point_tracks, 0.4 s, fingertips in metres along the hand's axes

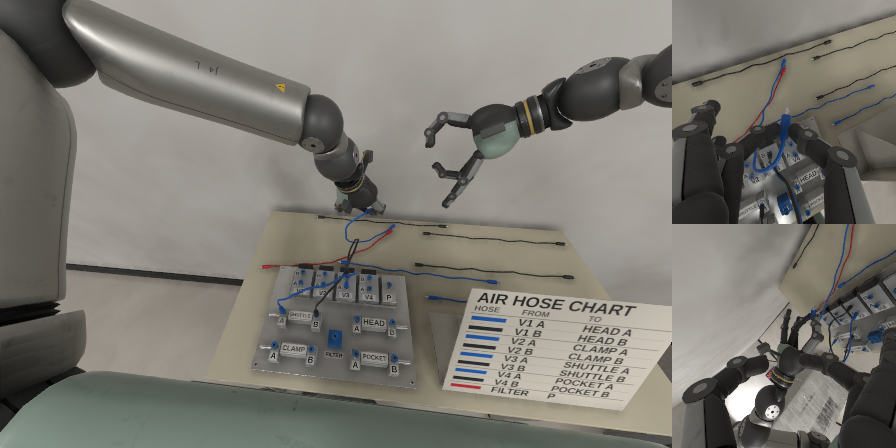R 197 -142 471, -71 19 67, 34 93 10, 31, tips 0 -25 129, 23 102 129, 0 23 130, -23 103 129. L 83 -38 589, 35 32 88, 84 32 -45, 7, tips 0 13 145, 23 -78 145, 0 -11 146, -23 -78 145. Base. Head 6 49. Camera 1554, 0 -65 -76
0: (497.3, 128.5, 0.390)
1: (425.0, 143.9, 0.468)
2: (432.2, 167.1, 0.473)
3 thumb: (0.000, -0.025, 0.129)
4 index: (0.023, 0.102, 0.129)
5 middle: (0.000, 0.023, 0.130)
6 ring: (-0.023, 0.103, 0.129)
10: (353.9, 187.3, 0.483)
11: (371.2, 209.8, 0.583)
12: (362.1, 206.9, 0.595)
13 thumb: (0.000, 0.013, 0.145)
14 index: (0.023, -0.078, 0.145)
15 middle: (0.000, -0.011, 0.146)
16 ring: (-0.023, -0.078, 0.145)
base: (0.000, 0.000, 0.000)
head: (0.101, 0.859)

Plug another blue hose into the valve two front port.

0: (509.8, 115.6, 0.370)
1: (431.5, 133.7, 0.445)
2: (439.0, 158.1, 0.451)
3 thumb: (0.000, -0.025, 0.128)
6 ring: (-0.023, 0.102, 0.129)
10: (354.7, 189.2, 0.481)
11: (358.7, 215.8, 0.586)
12: (351.3, 214.3, 0.590)
13 thumb: (0.000, -0.002, 0.137)
15 middle: (0.000, 0.014, 0.133)
16 ring: (-0.023, -0.077, 0.145)
head: (0.102, 0.856)
